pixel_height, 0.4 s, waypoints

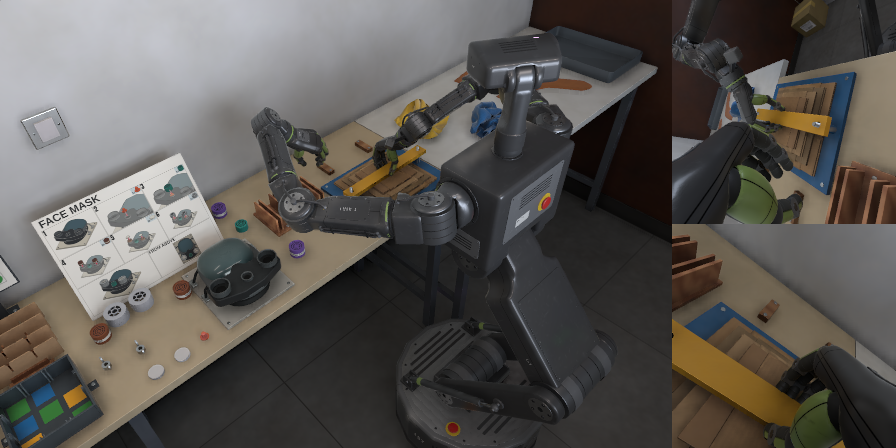R 87 1062 1375, -6 100 -6, -69 0 73, 34, tips 15 21 124, 21 70 125, 4 70 125, -13 69 122, -27 67 109. L -139 952 1284, -3 93 36, -100 0 -9, 26, tips 15 -26 124, 21 -68 125, 4 -67 125, -13 -68 122, -28 -70 110. Base. Camera 1128, -5 69 73, 100 7 0

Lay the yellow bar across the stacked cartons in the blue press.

R384168067500500500515t500490499i500510500m500510500r500510500l500511500 L310161177t500500500i500501500m500500500r500500500l500500500 B501500500
